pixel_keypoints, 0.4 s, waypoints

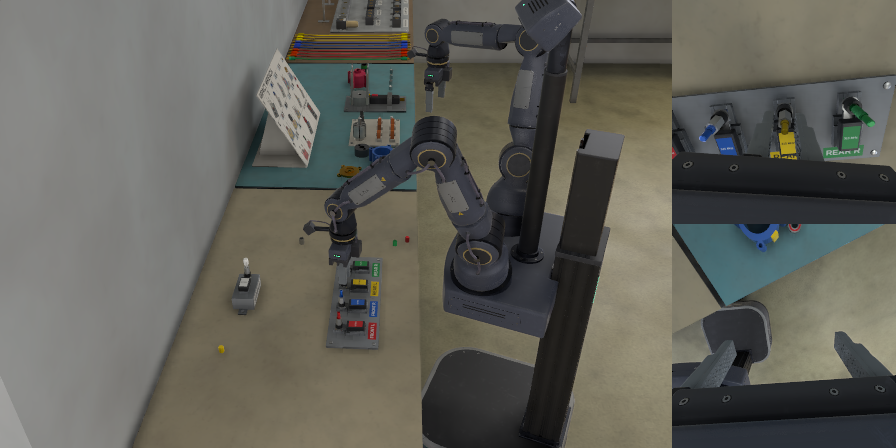R 318 -394 2200, 3 82 57, 43 -52 74, 110. L 22 135 1793, 3 82 57, 27 -55 79, 22. Base. Camera 1177, -3 -82 -57

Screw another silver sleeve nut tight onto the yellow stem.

R599262500 L506520500502570499512581501 B500500500
